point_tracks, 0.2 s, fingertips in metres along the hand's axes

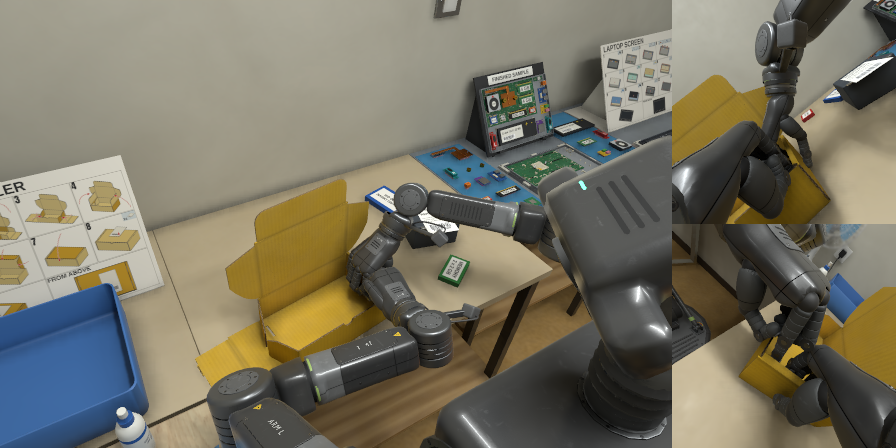R 78 146 1001, -2 77 64, -79 38 -48, 5, tips 16 38 123, 23 57 124, 4 58 123, -13 58 121, -27 57 109. L 92 144 940, -22 30 93, 30 93 -23, 0, tips 21 -43 80, 18 -46 124, 6 -43 75, -10 -40 66, -22 -38 59. Base. Camera 1566, 2 -76 -65
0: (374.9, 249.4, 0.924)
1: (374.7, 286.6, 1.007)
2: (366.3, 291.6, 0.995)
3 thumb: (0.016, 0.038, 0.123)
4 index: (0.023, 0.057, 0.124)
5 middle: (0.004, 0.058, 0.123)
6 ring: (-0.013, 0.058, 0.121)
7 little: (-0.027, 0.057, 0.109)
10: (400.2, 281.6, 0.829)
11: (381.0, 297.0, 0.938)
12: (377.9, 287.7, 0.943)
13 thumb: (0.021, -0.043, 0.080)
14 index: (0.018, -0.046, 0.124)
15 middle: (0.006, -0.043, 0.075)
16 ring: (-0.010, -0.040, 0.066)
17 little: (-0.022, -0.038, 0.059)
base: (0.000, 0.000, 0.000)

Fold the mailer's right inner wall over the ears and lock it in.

0: (374.6, 250.4, 0.925)
1: (373.8, 288.0, 1.007)
2: (366.8, 292.2, 0.997)
3 thumb: (0.016, 0.063, 0.112)
4 index: (0.020, 0.038, 0.115)
5 middle: (0.004, 0.053, 0.121)
6 ring: (-0.012, 0.056, 0.120)
10: (402.0, 271.6, 0.813)
11: (382.3, 288.4, 0.921)
12: (379.1, 279.0, 0.926)
13 thumb: (0.021, -0.044, 0.080)
14 index: (0.017, -0.047, 0.125)
15 middle: (0.006, -0.044, 0.075)
16 ring: (-0.010, -0.040, 0.067)
